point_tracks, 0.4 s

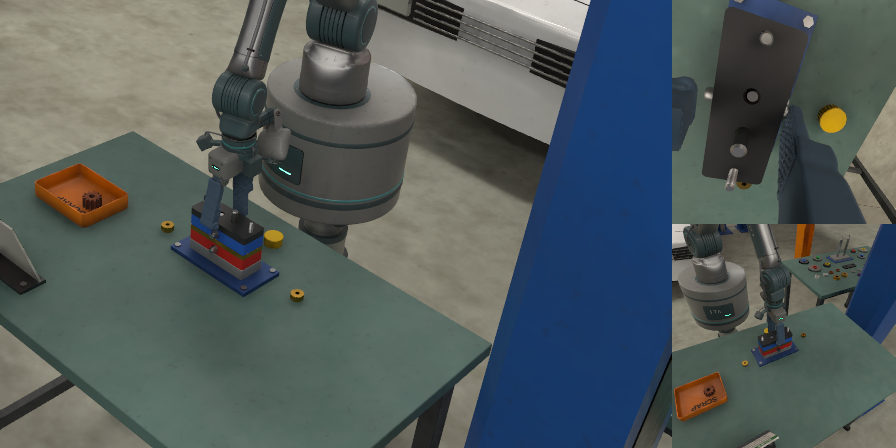R -186 -29 1886, -7 79 61, 64 -44 63, 68. Base. Camera 1170, 12 -82 -56
0: (238.0, 155.6, 1.812)
1: (221.1, 217.6, 1.858)
2: (253.2, 197.8, 1.914)
base: (0.000, 0.000, 0.000)

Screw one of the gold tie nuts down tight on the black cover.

0: (226.7, 124.0, 1.797)
1: (215.0, 184.4, 1.850)
2: (236.6, 172.2, 1.888)
